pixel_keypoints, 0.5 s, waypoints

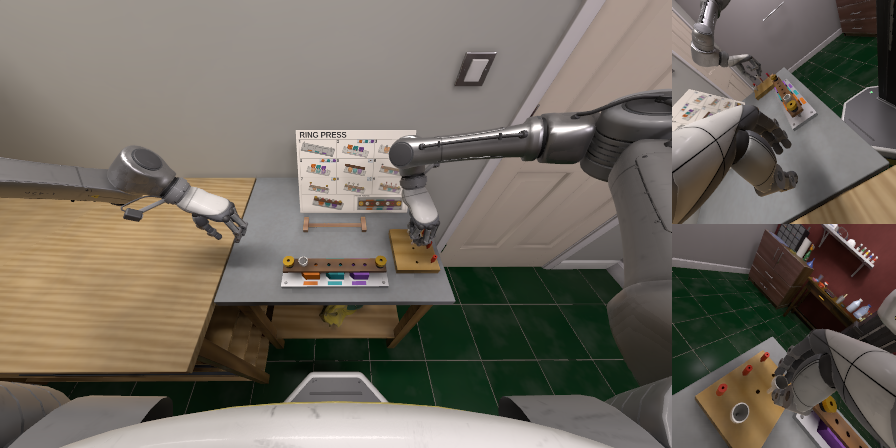R 230 30 640, 0 64 77, 32 73 -60, 16, tips 16 34 134, 26 67 135, 7 65 135, -11 44 67. L -293 32 605, 0 64 77, -100 1 0, 35, tips 14 -25 134, 26 -77 135, 7 -76 135, -11 -43 71. Base. Head 0 50. Camera 607, 0 -64 -77

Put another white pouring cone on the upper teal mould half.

R551472418543513424544524435t501510497i499495498m500495498r500501495 L372469501382516501399516501t500500500i500500500m500500500r500500500 B500500500
